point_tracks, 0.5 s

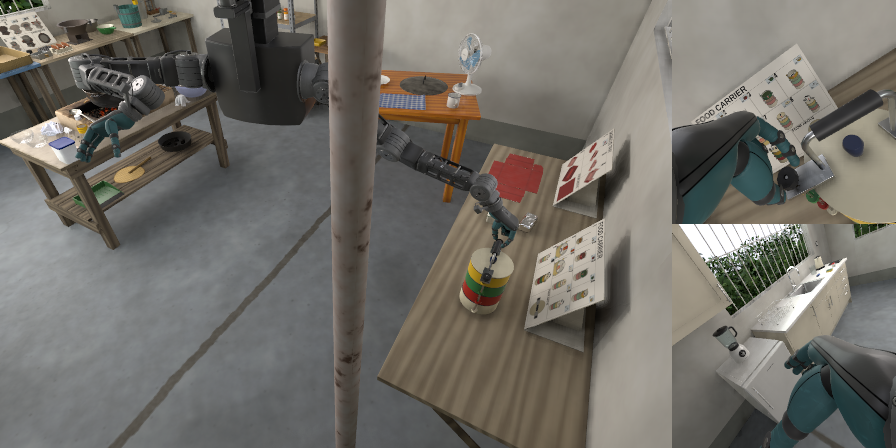R -658 -193 1088, -3 97 -26, -98 1 18, 96, tips 15 -12 123, 21 106 124, 4 106 125, -13 107 122. L 590 60 1408, 1 76 65, -90 -27 33, 7, tips -1 -30 124, 31 -60 125, 7 -45 70, -10 -42 62. Base. Camera 1219, -1 -75 -66
0: (105.7, 114.7, 1.119)
1: (116.3, 152.5, 1.078)
2: (79.7, 154.4, 1.099)
3: (0.015, -0.012, 0.123)
4: (0.021, 0.106, 0.124)
5: (0.004, 0.106, 0.125)
6: (-0.013, 0.107, 0.122)
10: (508.5, 214.0, 1.330)
11: (495.5, 238.8, 1.412)
12: (503.2, 240.9, 1.404)
13: (-0.001, -0.030, 0.124)
14: (0.031, -0.060, 0.125)
15: (0.007, -0.045, 0.070)
16: (-0.010, -0.042, 0.062)
base: (0.000, 0.000, 0.000)

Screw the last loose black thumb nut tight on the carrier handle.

0: (105.7, 114.7, 1.119)
1: (116.2, 152.4, 1.077)
2: (79.7, 154.3, 1.098)
10: (508.5, 214.1, 1.329)
11: (494.8, 238.6, 1.413)
12: (503.9, 241.1, 1.403)
13: (0.016, -0.029, 0.124)
14: (0.015, -0.061, 0.125)
15: (0.007, -0.045, 0.069)
